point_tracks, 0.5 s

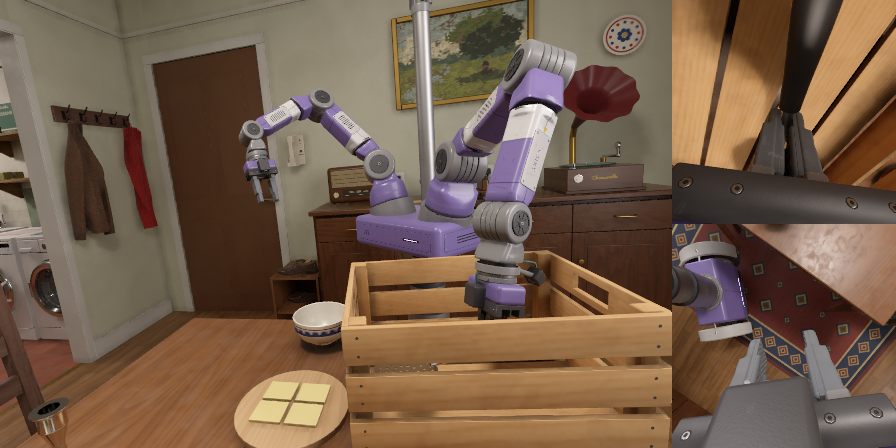R -215 -81 1083, 28 95 -15, -84 17 -51, 40. L 263 218 589, -7 100 5, 12 6 -99, 8. Camera 418, -9 -98 -17
0: (257.8, 162.6, 1.102)
1: (276.0, 196.1, 1.098)
2: (258.0, 198.6, 1.068)
10: (494.4, 281.0, 0.583)
11: (492.3, 353.4, 0.575)
12: (483.0, 346.4, 0.603)

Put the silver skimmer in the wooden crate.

0: (257.7, 162.6, 1.102)
1: (276.0, 196.2, 1.099)
2: (258.0, 198.7, 1.068)
10: (493.9, 306.5, 0.591)
11: (489.6, 376.7, 0.588)
12: (483.3, 371.0, 0.608)
